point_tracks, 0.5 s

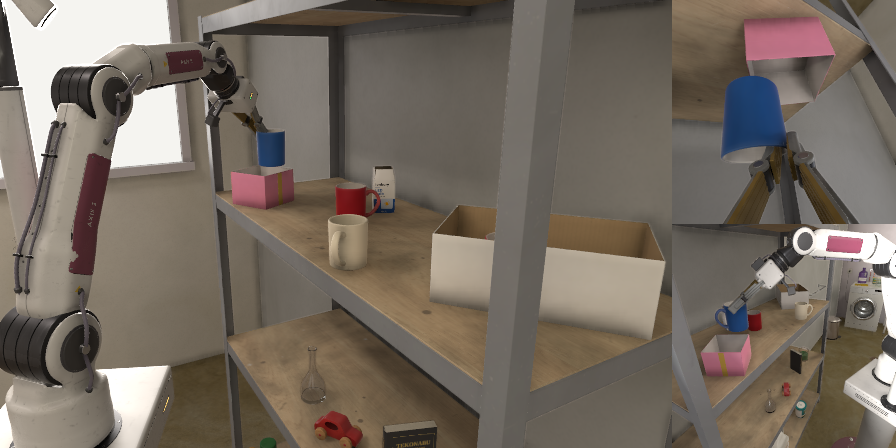R -201 -245 1362, 29 41 86, -92 -10 37, 8. Camera 1460, -1 -96 -29
0: (237.8, 102.1, 1.258)
1: (263.3, 130.3, 1.356)
2: (254.0, 129.9, 1.367)

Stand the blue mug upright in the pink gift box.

0: (231.7, 103.0, 1.294)
1: (253.1, 129.9, 1.398)
2: (246.2, 129.7, 1.403)
